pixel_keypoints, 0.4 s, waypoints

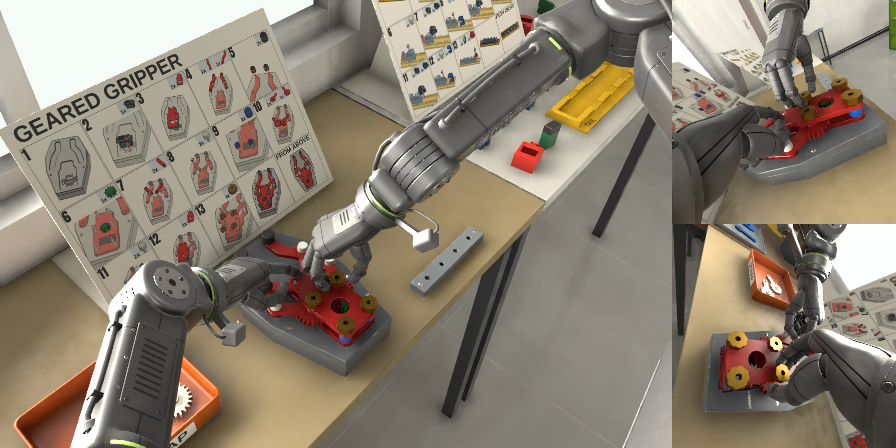R 5 72 797, 2 68 73, -99 11 -8, 26, tips 13 20 104, 20 59 105, 6 59 105, -9 33 56, -18 33 50. L -84 111 793, 31 59 74, -40 79 -46, 0, tips 28 -65 79, 25 -96 101, 5 -34 54, -8 -31 49, -19 -31 46. Base. Camera 701, 1 -69 -72

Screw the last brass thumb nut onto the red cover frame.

R501479502509560514491590488t500501500i500500500r500500500l500500500 L396549502432634501439616501t500499501i498506502m500500500r500500500l500500500 B500500500
